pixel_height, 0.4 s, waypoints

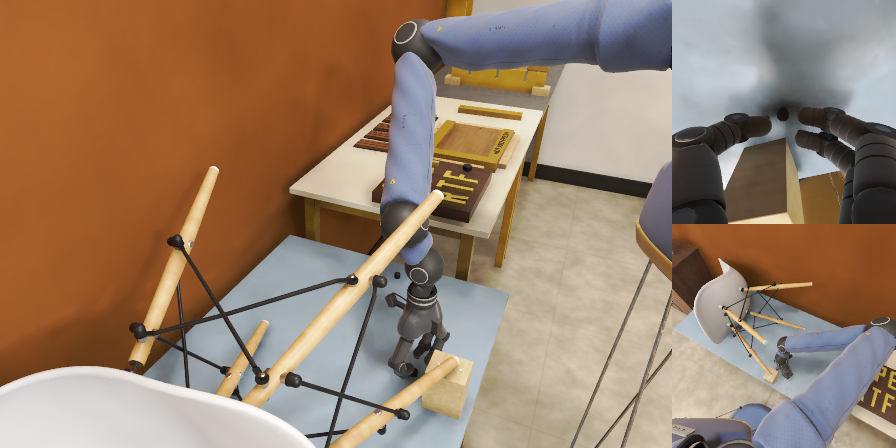R 173 860 833, 1 100 -1, 72 0 70, 27, tips 0 -26 159, 15 24 160, -15 24 160. Base. Camera 889, 0 51 86, 100 0 0

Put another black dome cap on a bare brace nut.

R413373001500500500501t500500500i500500500m500500500 B500500500
